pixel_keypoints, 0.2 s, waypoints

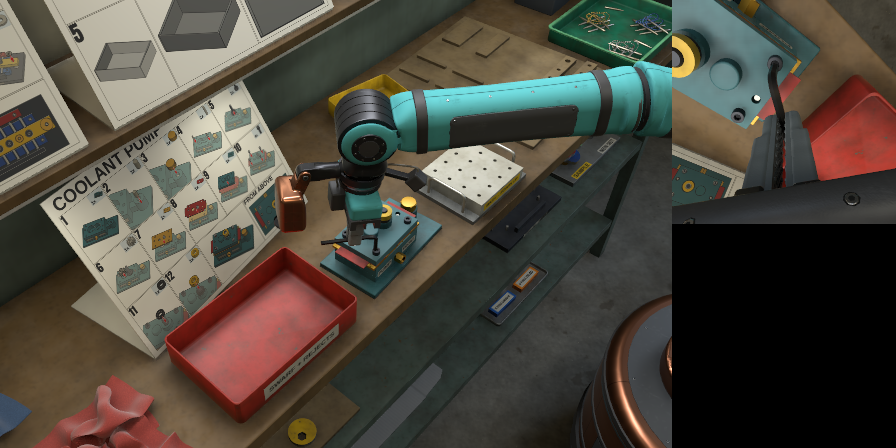R 29 18 1157, -6 68 73, 19 73 -66, 5. Camera 961, -1 -69 -72

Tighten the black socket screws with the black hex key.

R523436502516510500518523503
